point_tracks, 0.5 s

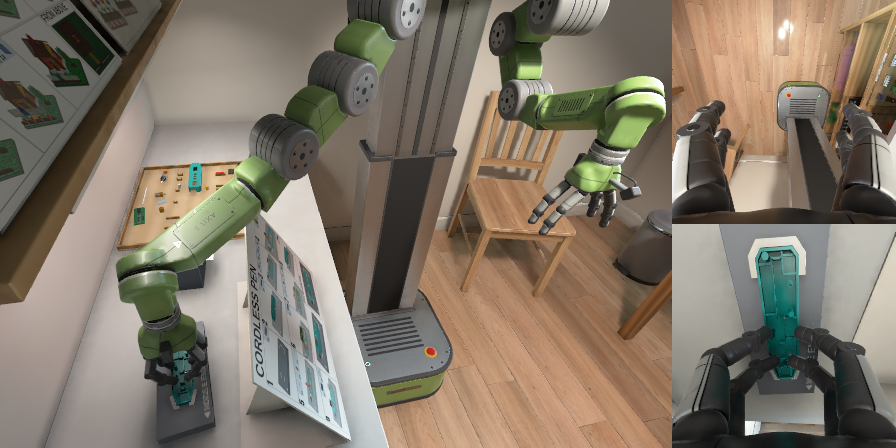R -298 280 726, -4 80 60, 95 -16 27, 23, tips 19 -20 146, 18 19 146, -18 12 143, -18 -14 144. L 496 -8 804, -5 77 63, -97 10 -21, 126, tips 18 74 147, 18 -74 147, -18 -74 147, -18 74 147. Base. Camera 734, 5 -77 -63
0: (166.2, 329.8, 0.653)
1: (168.3, 371.6, 0.720)
2: (192.1, 365.8, 0.732)
3: (0.019, -0.020, 0.146)
4: (0.018, 0.019, 0.146)
5: (-0.018, 0.012, 0.143)
6: (-0.018, -0.014, 0.144)
10: (595.5, 170.8, 0.728)
11: (538.6, 222.9, 0.789)
12: (596.5, 215.9, 0.819)
13: (0.018, 0.074, 0.147)
14: (0.018, -0.074, 0.147)
15: (-0.018, -0.074, 0.147)
16: (-0.018, 0.074, 0.147)
base: (0.000, 0.000, 0.000)

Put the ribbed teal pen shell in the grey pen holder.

0: (166.4, 329.0, 0.650)
1: (172.9, 370.4, 0.718)
2: (188.5, 366.5, 0.726)
3: (0.018, -0.015, 0.144)
4: (0.019, 0.012, 0.144)
5: (-0.018, 0.011, 0.143)
6: (-0.018, -0.013, 0.144)
10: (595.6, 171.4, 0.727)
11: (538.5, 223.5, 0.787)
12: (596.5, 216.4, 0.818)
